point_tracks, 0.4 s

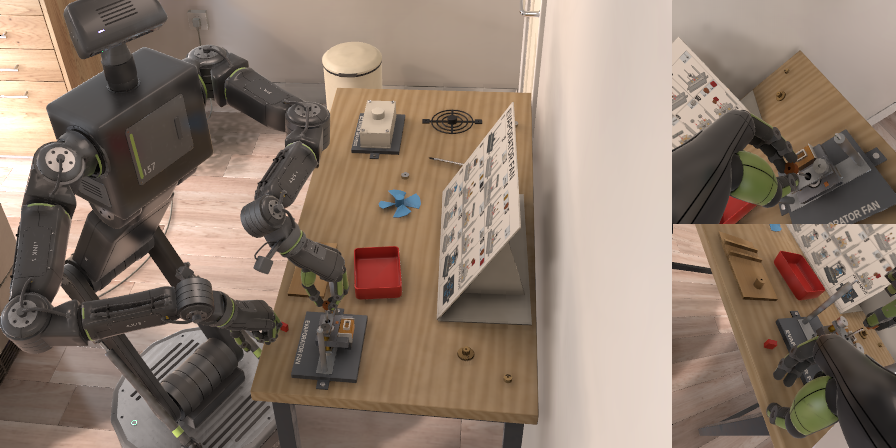R -159 233 1721, 7 75 65, 85 -39 36, 27, tips 15 26 124, 24 68 125, 7 68 126, -10 40 66, -22 40 59. L -18 149 1664, 7 76 64, -99 -5 16, 7, tips 15 -33 124, 24 -57 125, 6 -53 126, -10 -43 56, -22 -42 51. Base. Camera 2193, -7 -75 -65
0: (247.3, 298.1, 1.643)
1: (245.0, 345.2, 1.713)
2: (265.7, 335.0, 1.730)
3: (0.015, 0.026, 0.124)
4: (0.024, 0.068, 0.125)
5: (0.007, 0.068, 0.126)
6: (-0.010, 0.040, 0.066)
7: (-0.022, 0.040, 0.059)
10: (320.8, 254.3, 1.587)
11: (318.9, 300.0, 1.666)
12: (332.7, 300.8, 1.662)
13: (0.015, -0.033, 0.124)
14: (0.024, -0.057, 0.125)
15: (0.006, -0.053, 0.126)
16: (-0.010, -0.043, 0.056)
17: (-0.022, -0.042, 0.051)
base: (0.000, 0.000, 0.000)

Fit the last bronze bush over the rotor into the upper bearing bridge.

0: (247.2, 298.2, 1.643)
1: (245.0, 345.2, 1.713)
2: (265.5, 335.1, 1.730)
3: (0.014, 0.025, 0.123)
7: (-0.021, 0.040, 0.058)
10: (320.5, 256.1, 1.588)
11: (320.4, 301.1, 1.668)
12: (330.6, 301.7, 1.665)
13: (0.015, -0.043, 0.122)
14: (0.022, -0.051, 0.123)
15: (0.006, -0.049, 0.124)
17: (-0.021, -0.042, 0.051)
base: (0.000, 0.000, -0.001)
